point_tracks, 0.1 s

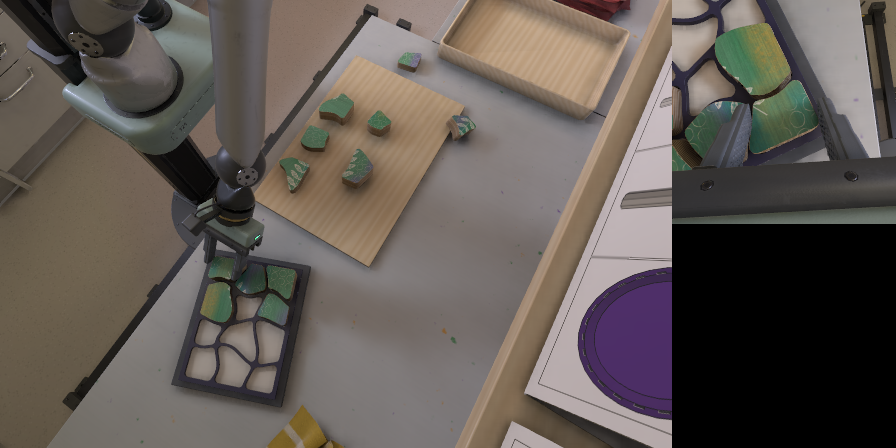R -214 77 727, -29 76 57, -86 -48 19, 53. Camera 758, -3 -33 -94
0: (230.8, 214.4, 0.658)
1: (237.7, 273.3, 0.720)
2: (206.6, 254.2, 0.734)

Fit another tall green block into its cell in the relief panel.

0: (231.0, 214.5, 0.658)
1: (235.3, 271.5, 0.722)
2: (209.4, 255.8, 0.733)
